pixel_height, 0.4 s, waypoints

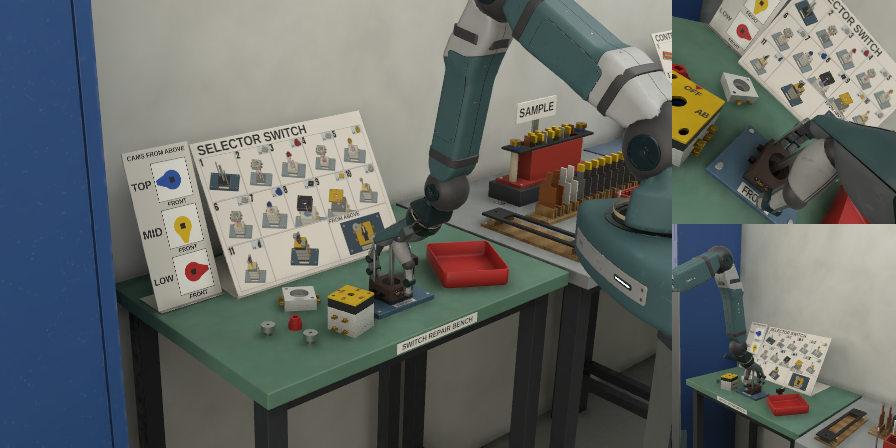R 106 718 1592, 0 100 -1, -63 0 78, 70, tips 15 4 124, 24 89 125, 7 89 125. Base. Camera 757, 0 36 93, 100 0 0

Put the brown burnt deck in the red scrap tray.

R391280039500500500492t500507500i500497500m500496500 B500500500
